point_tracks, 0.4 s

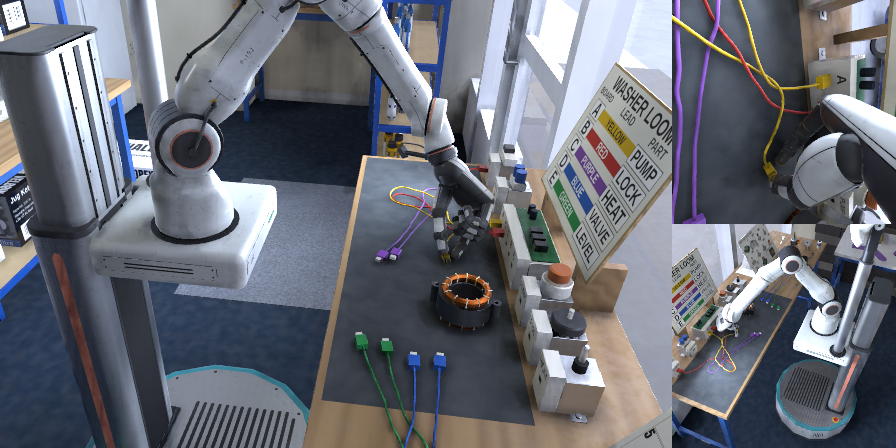R 254 54 1224, -23 96 -14, 89 26 36, 3, tips 20 48 177, 23 84 178, 9 62 106, -14 57 94, -30 56 85. Base. Camera 1555, 3 -85 -52
0: (460.2, 195.5, 1.240)
1: (445.3, 246.1, 1.219)
2: (454.0, 248.7, 1.228)
3: (0.020, 0.048, 0.177)
4: (0.023, 0.084, 0.178)
5: (0.009, 0.062, 0.106)
6: (-0.014, 0.057, 0.094)
7: (-0.030, 0.056, 0.085)
base: (0.000, 0.000, 0.000)

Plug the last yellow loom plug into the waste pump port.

0: (452.7, 196.3, 1.235)
1: (440.9, 248.3, 1.218)
2: (449.5, 250.1, 1.225)
3: (0.024, 0.050, 0.177)
6: (-0.015, 0.057, 0.094)
7: (-0.030, 0.055, 0.084)
